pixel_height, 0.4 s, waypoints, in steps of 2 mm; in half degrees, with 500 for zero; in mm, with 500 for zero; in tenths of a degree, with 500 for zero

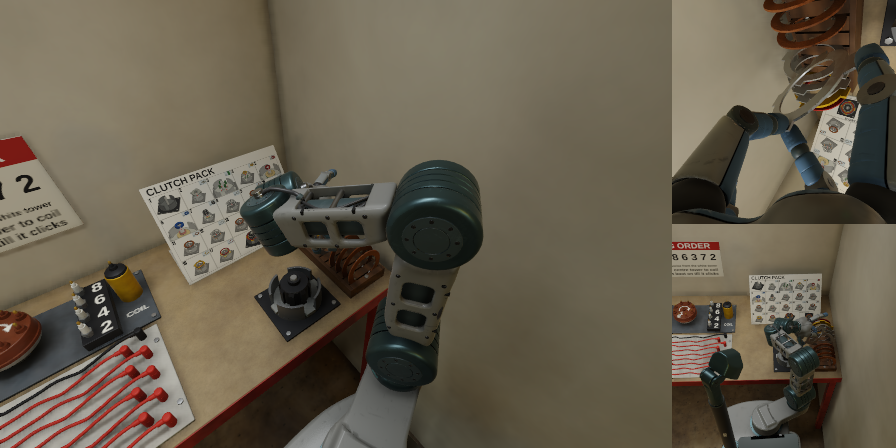R -28 451 588, 22 66 72, -95 0 30, 0, tips 0 -6 156, 98 0 156, 0 8 156, -97 0 156. Base. Camera 1567, 0 64 77, 100 0 0

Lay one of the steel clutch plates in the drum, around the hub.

R304233536497465462500t500530475i500500500m500454454r500500500 B500500500
